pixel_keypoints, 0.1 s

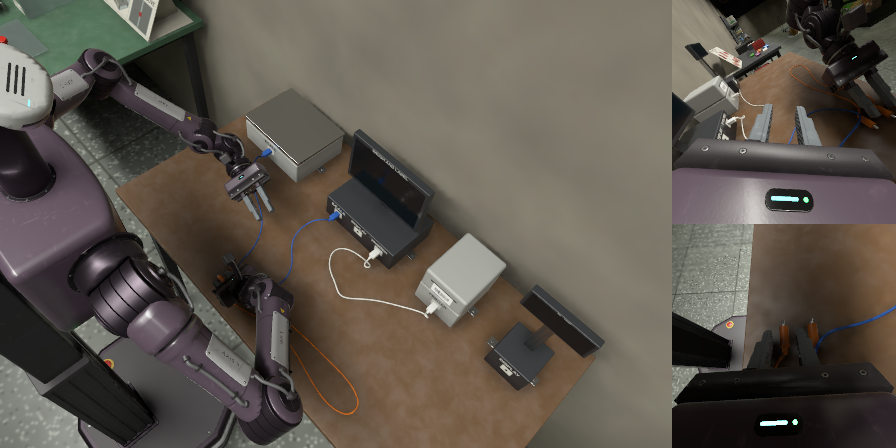R -299 148 1363, -56 -6 83, 69 -58 43, 29. L -187 -31 1339, 50 83 -26, -82 55 19, 30. Base. Camera 2069, 8 -53 -85

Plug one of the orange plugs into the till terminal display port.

R405593500383586505390578495 L407425500 B500500500
